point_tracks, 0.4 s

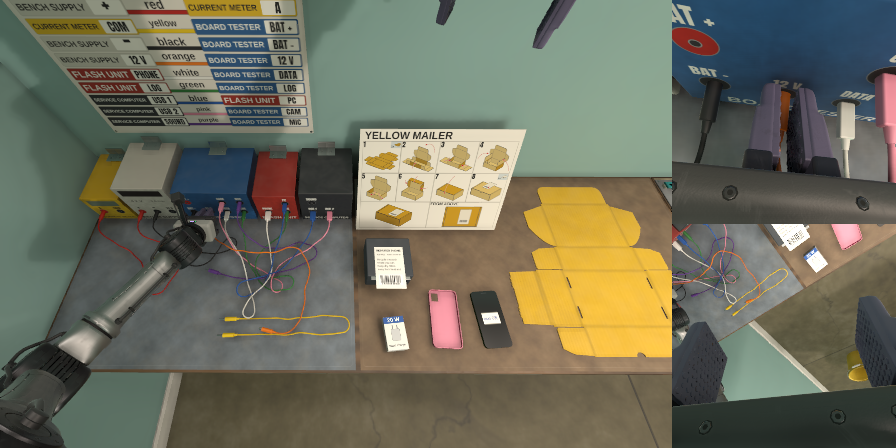R 172 -225 328, 0 48 88, 90 38 -21, 94. L -374 -24 880, 0 -49 87, 100 0 0, 10. Base. Camera 823, 0 -48 -88
0: (569.3, -161.3, 0.223)
1: (442.6, 3.3, 0.340)
2: (549.4, 28.2, 0.316)
10: (188.9, 236.6, 0.776)
11: (211.3, 214.6, 0.880)
12: (201.1, 214.6, 0.880)
base: (0.000, 0.000, 0.000)

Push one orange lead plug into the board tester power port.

0: (569.0, -160.3, 0.223)
1: (442.6, 3.9, 0.340)
2: (549.3, 28.7, 0.317)
10: (189.2, 237.3, 0.775)
11: (213.6, 215.2, 0.880)
12: (199.3, 215.2, 0.879)
